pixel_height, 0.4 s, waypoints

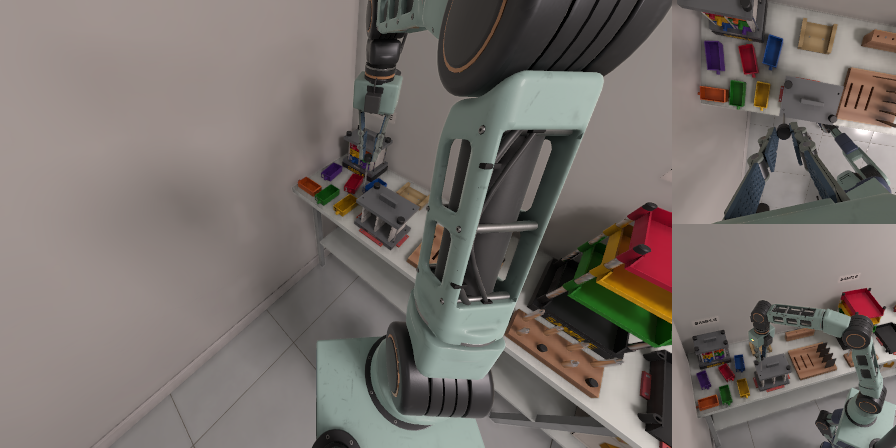R 92 359 545, 0 100 0, 94 0 -33, 23. Base. Camera 647, 0 78 63, 100 0 0

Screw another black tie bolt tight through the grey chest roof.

R364178190501500499477 B500500500
